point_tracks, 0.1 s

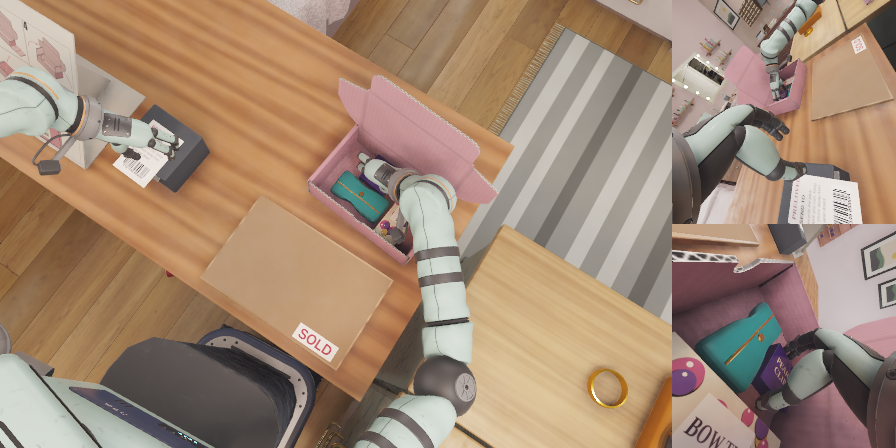R 85 -94 1014, 11 -4 99, -78 -63 6, 68, tips 13 -1 104, 18 79 106, 3 80 106. L -305 -116 853, 6 24 97, -100 6 5, 46, tips 13 -10 104, 18 -69 105, 3 -69 105. Base. Camera 976, 2 -25 -97
0: (376.3, 172.1, 0.895)
1: (395.2, 189.3, 1.012)
2: (360.6, 161.9, 1.017)
3: (0.013, -0.001, 0.104)
4: (0.018, 0.079, 0.106)
5: (0.003, 0.080, 0.106)
10: (118.1, 122.2, 0.737)
11: (132.6, 154.8, 0.855)
12: (171.3, 152.1, 0.852)
13: (0.013, -0.010, 0.104)
14: (0.018, -0.069, 0.105)
15: (0.003, -0.069, 0.105)
base: (0.000, 0.000, 0.000)

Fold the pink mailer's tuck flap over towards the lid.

0: (376.3, 172.0, 0.895)
1: (395.1, 189.3, 1.012)
2: (360.6, 161.9, 1.017)
3: (0.013, -0.002, 0.104)
10: (118.2, 122.2, 0.737)
11: (132.6, 154.8, 0.855)
12: (171.4, 152.1, 0.852)
